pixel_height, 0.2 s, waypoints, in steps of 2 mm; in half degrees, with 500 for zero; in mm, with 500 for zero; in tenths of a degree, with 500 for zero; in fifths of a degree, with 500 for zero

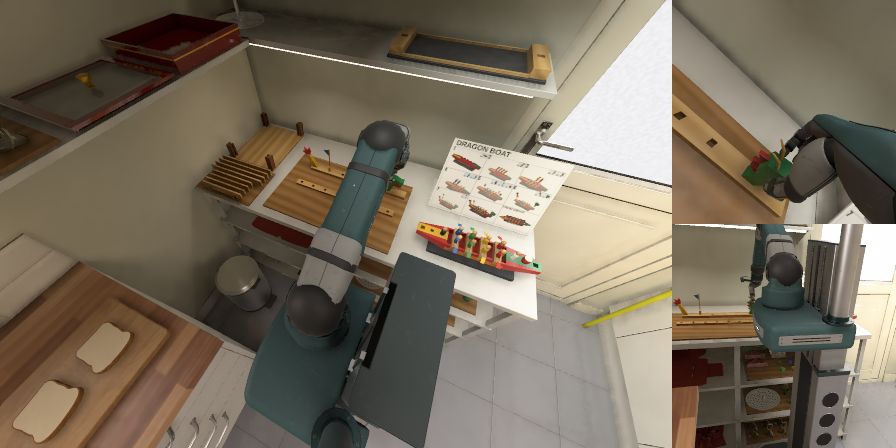R 247 740 773, 0 100 -1, 42 1 91, 23, tips 15 20 124, 15 73 126, 6 44 74. Base. Head -65 55. Camera 1671, 0 82 57, 100 0 0

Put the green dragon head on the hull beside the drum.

R390177459500500500501t500500500i500500500m500499500 B500500500
